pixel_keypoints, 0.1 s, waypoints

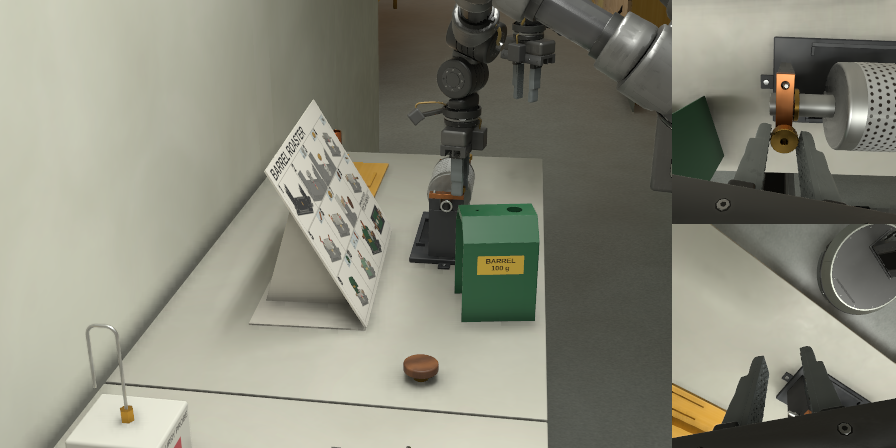R 405 -276 2002, 3 93 38, 61 28 -74, 31. L 230 -70 1743, 2 93 38, 38 -36 85, 25. Base. Camera 754, -3 -93 -38

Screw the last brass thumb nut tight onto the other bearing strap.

R690222500676303501697310499 L624348500625435501618448499 B500500500
